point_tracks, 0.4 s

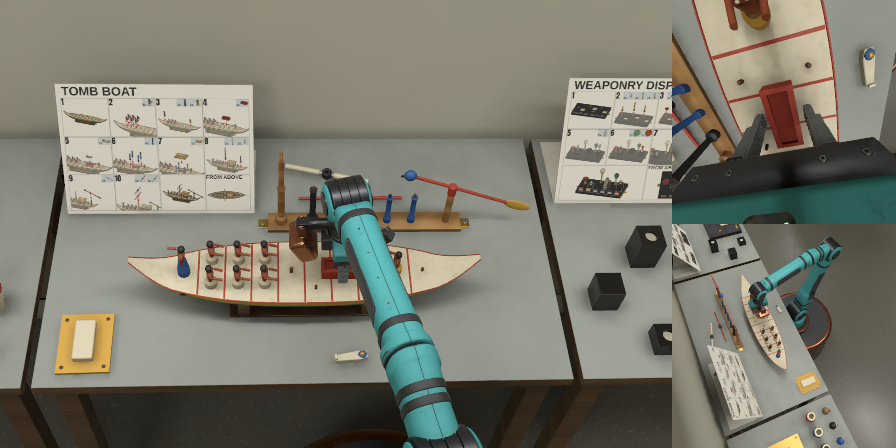R 13 86 1909, -3 59 81, 4 81 -59, 52. Camera 1696, 5 -59 -81
0: (343.5, 230.7, 1.812)
1: (340.5, 250.0, 1.930)
2: (342.0, 279.2, 1.887)

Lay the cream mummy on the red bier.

0: (344.3, 225.0, 1.793)
1: (341.3, 244.7, 1.911)
2: (342.8, 274.1, 1.869)
